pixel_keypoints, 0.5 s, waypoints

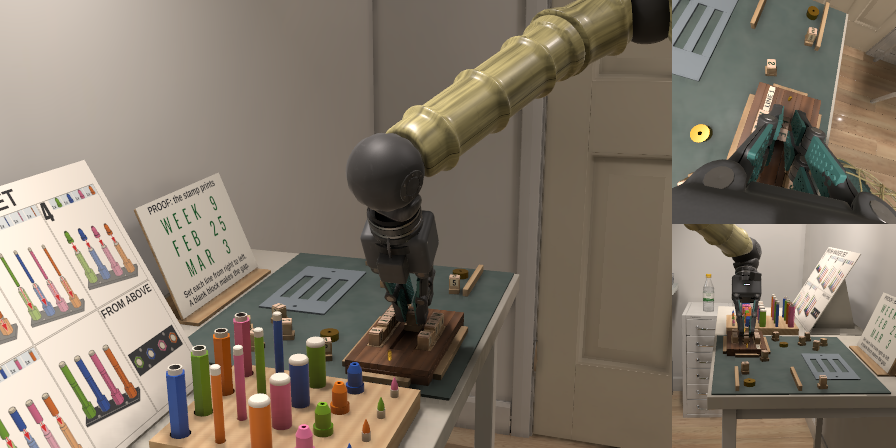R 101 99 1086, 20 68 71, 94 8 -34, 14. Camera 1236, -3 -96 -27

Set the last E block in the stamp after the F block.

R562524501566614500587617502
